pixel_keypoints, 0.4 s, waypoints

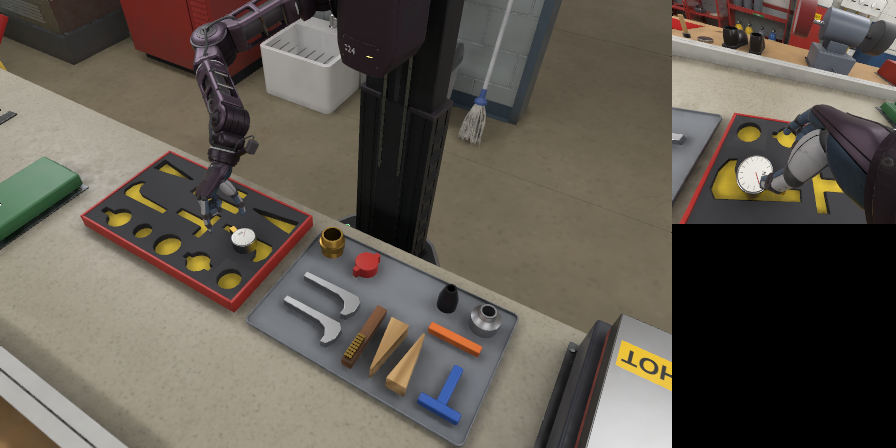R -230 -10 1028, 30 86 42, -77 48 -42, 43, tips 12 1 104, 13 77 106, 5 36 62, -8 34 55, -18 33 50. Base. Camera 849, 0 -69 -73

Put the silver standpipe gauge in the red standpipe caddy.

R376414506414482500385504498t500496500i500504499m500500499r500500500l500500499 B500500500
